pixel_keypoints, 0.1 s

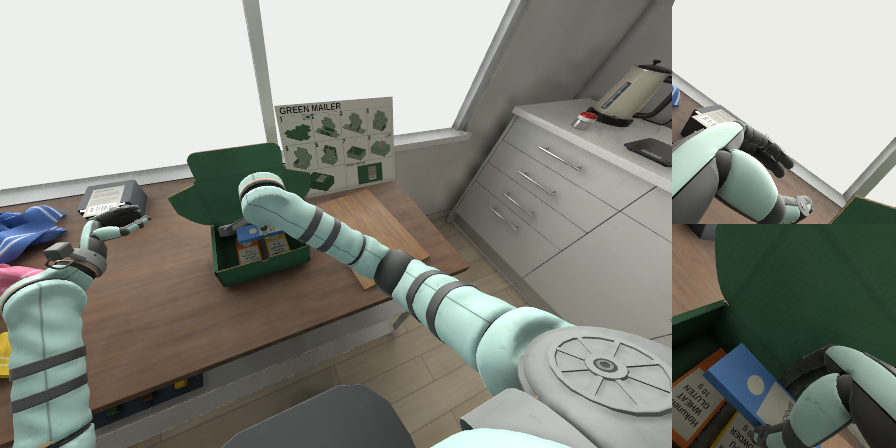R -181 10 566, -6 66 75, -39 -71 59, 39, tips 13 13 104, 18 65 105, 3 65 105. L -431 -20 489, 55 -50 67, 82 47 -33, 30, tips 13 -18 104, 17 -61 105, 3 -61 105. Base. Head -22 39. Camera 1314, 7 -66 -75

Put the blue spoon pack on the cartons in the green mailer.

R413463541424523545422504527t501516497i499489498m500493498 L228531500308492502298478498t500500500i500500499m500499500 B500500500
